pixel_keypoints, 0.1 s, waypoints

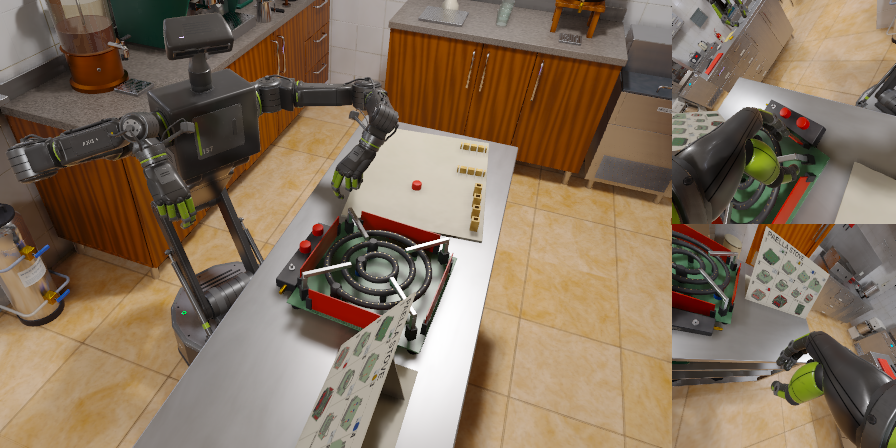R -357 -15 1195, -3 76 65, 63 52 -58, 24, tips 15 28 125, 23 66 125, 6 66 125, -10 40 66, -22 39 59. L 36 -99 1458, 0 75 66, 78 -41 47, 46, tips 15 -16 124, 23 -77 125, 6 -78 125, -10 -40 66, -21 -39 60. Base. Camera 1948, 3 -76 -65

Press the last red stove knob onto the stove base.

R338426500342481502352498499t499500500i500500500m500500500r500500500l500500500 L541372544544416542534431541t500500500i500500500m500500500r500500499l500500499 B500500500
